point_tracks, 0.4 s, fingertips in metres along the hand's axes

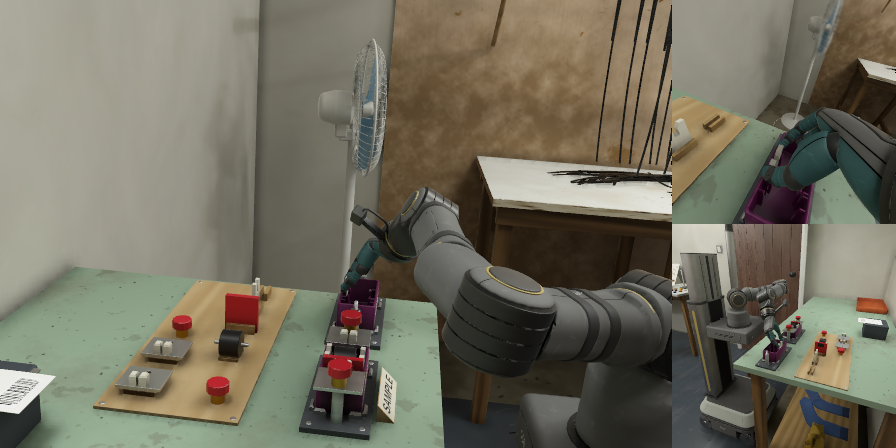R 20 91 1114, -60 74 30, 13 -28 95, 17, tips 14 19 104, 13 60 105, 5 38 53. Base. Camera 485, 6 -95 -30
0: (394.6, 224.0, 1.078)
1: (346.1, 284.3, 1.097)
2: (348.8, 275.9, 1.132)
3 thumb: (0.014, 0.019, 0.104)
4 index: (0.013, 0.060, 0.105)
5 middle: (0.005, 0.038, 0.053)
base: (0.000, 0.000, 0.000)

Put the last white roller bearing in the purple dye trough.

0: (392.6, 205.6, 1.068)
1: (343.5, 267.4, 1.084)
2: (346.8, 258.2, 1.125)
3 thumb: (0.014, 0.014, 0.104)
4 index: (0.013, 0.064, 0.105)
5 middle: (0.005, 0.037, 0.057)
